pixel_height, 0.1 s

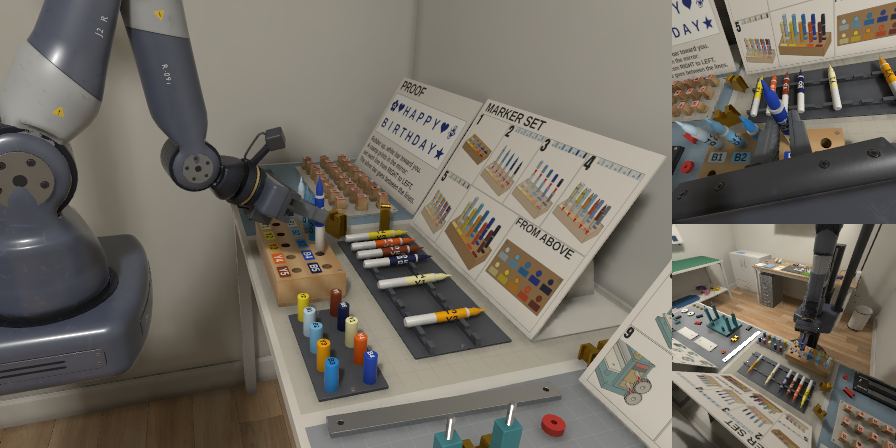R -26 317 758, 76 50 42, 48 0 -88, 14. Base. Camera 441, 1 41 91, 100 -2 0

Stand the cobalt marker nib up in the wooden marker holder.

R315218113500500500486 B500500500
